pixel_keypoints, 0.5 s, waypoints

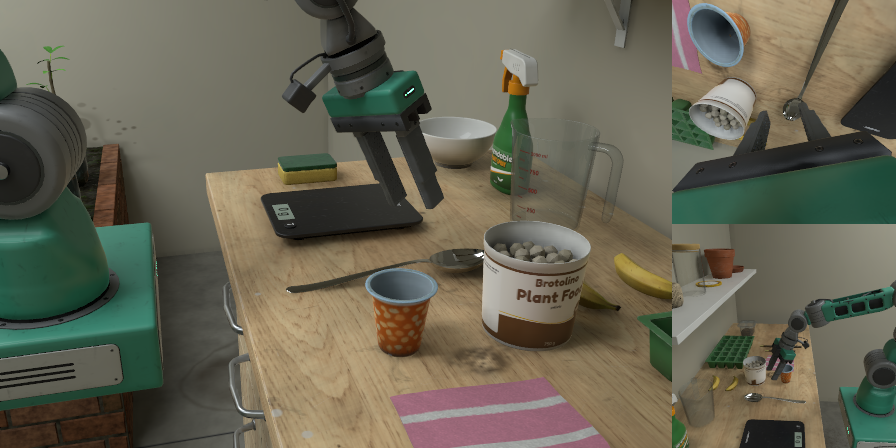R 90 -35 835, 39 81 43, -65 -8 75, 47. Camera 1334, 0 -92 -40

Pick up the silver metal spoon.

R516385553565521552549491555
